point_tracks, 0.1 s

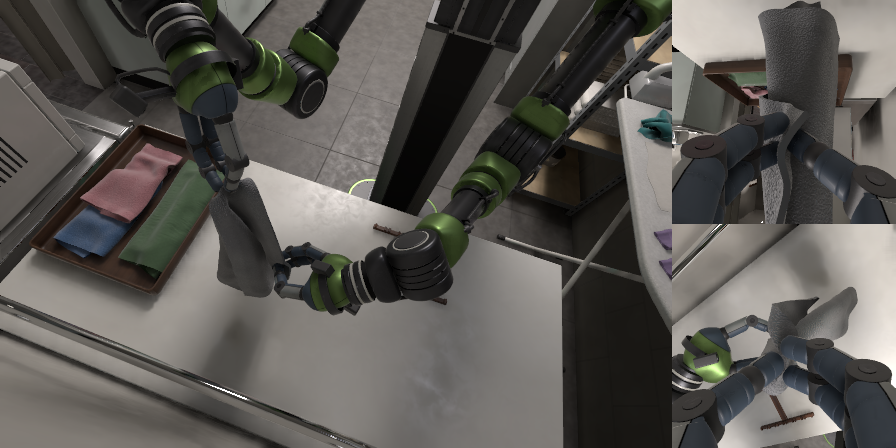R -141 -59 418, 2 78 62, -72 -42 55, 0, tips 0 -9 146, 12 6 147, -12 6 147. L -89 70 558, -72 -15 68, -57 69 -45, 0, tips 0 9 146, 12 -5 148, -12 -5 147. Base. Camera 1628, 9 -48 -87
0: (199.1, 77.6, 0.343)
1: (229.3, 179.6, 0.413)
2: (221.0, 174.2, 0.424)
3: (0.000, -0.009, 0.146)
4: (0.012, 0.006, 0.147)
5: (-0.012, 0.006, 0.147)
10: (333.2, 283.0, 0.476)
11: (279.1, 268.4, 0.553)
12: (286.6, 259.7, 0.562)
13: (0.000, 0.009, 0.146)
14: (0.012, -0.005, 0.148)
15: (-0.012, -0.005, 0.147)
base: (0.000, 0.000, 0.000)

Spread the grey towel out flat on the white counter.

0: (196.5, 79.6, 0.344)
1: (226.5, 180.8, 0.414)
2: (218.4, 175.2, 0.425)
3: (0.000, 0.008, 0.138)
4: (0.012, -0.007, 0.141)
5: (-0.012, -0.006, 0.141)
10: (334.8, 281.2, 0.469)
11: (280.9, 268.9, 0.548)
12: (288.4, 260.0, 0.558)
13: (0.000, -0.009, 0.137)
14: (0.012, 0.011, 0.140)
15: (-0.012, 0.007, 0.141)
